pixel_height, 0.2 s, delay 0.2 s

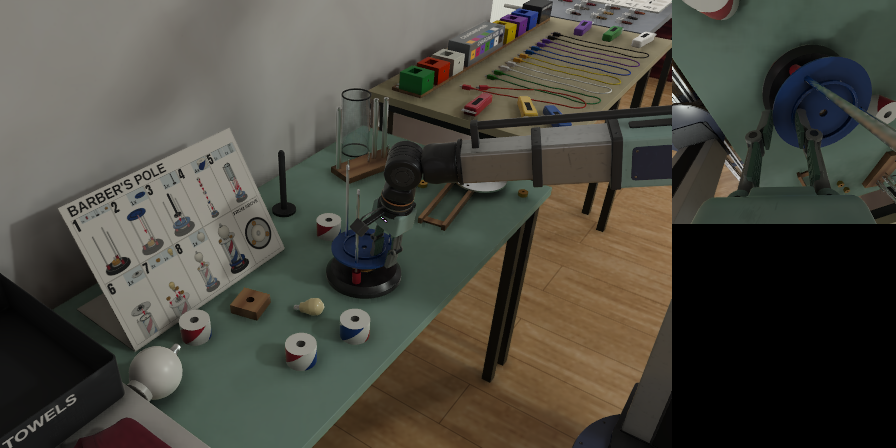R 101 804 1073, -12 98 13, -67 -17 72, 29. Base. Camera 893, 0 56 83, 100 0 0

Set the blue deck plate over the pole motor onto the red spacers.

R383260071500500500491 B500500500
